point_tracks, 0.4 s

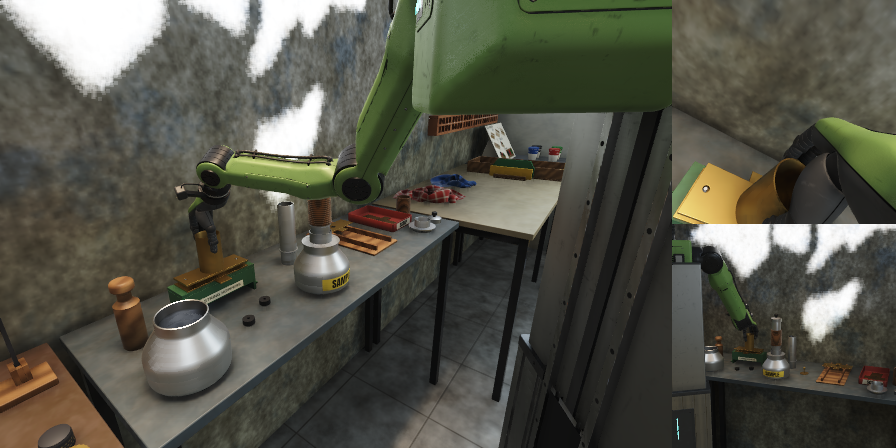R -307 46 830, 5 93 36, -67 -24 71, 49, tips 15 14 124, 21 78 125, 4 79 125, -12 72 122. Base. Camera 480, -2 -94 -34
0: (196.9, 194.1, 0.787)
1: (212.5, 246.6, 0.805)
2: (200.7, 238.6, 0.854)
3: (0.015, 0.014, 0.124)
4: (0.021, 0.078, 0.125)
5: (0.004, 0.079, 0.125)
6: (-0.012, 0.072, 0.122)
base: (0.000, 0.000, 0.000)

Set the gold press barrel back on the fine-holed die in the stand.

0: (197.7, 197.0, 0.789)
1: (211.8, 248.4, 0.812)
2: (202.6, 242.1, 0.851)
3: (0.017, 0.049, 0.114)
4: (0.020, 0.056, 0.120)
5: (0.005, 0.064, 0.121)
6: (-0.012, 0.071, 0.122)
